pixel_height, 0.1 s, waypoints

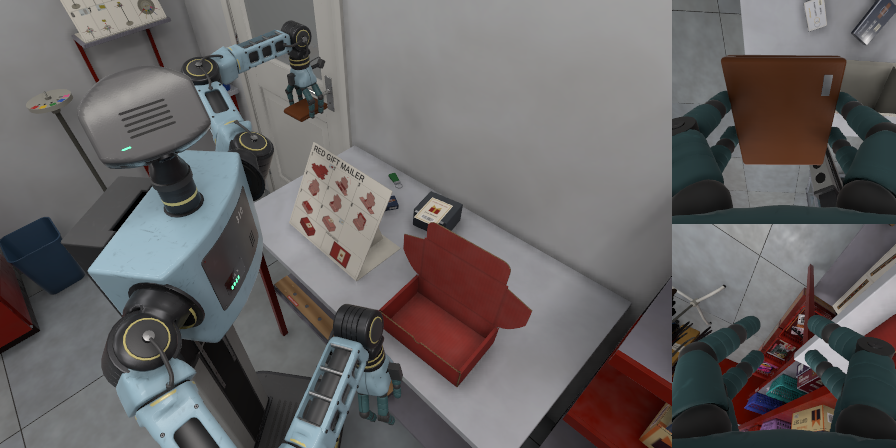R 26 825 327, 18 96 -22, 32 15 94, 40, tips 18 -28 131, 19 28 131, -19 28 131, -19 -28 131. L -149 640 1192, 0 100 1, 68 1 -73, 81, tips 19 48 131, 19 -49 131, -19 -49 131, -19 48 131. Base. Camera 991, -6 70 71, 100 8 0

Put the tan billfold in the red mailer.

R384403166499500500499t500500500i500500501m500501500r500500500 L320119360499560500485t500476499i500539495m500538496r500463495 B500500500
